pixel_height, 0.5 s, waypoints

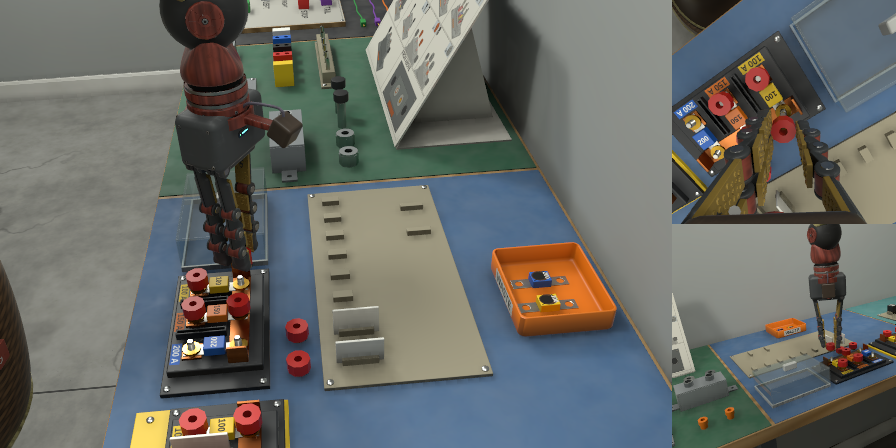R -133 498 677, 0 100 0, 44 0 90, 23. Camera 583, -2 57 82, 100 4 0

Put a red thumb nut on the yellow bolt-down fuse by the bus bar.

R235251071500481500495
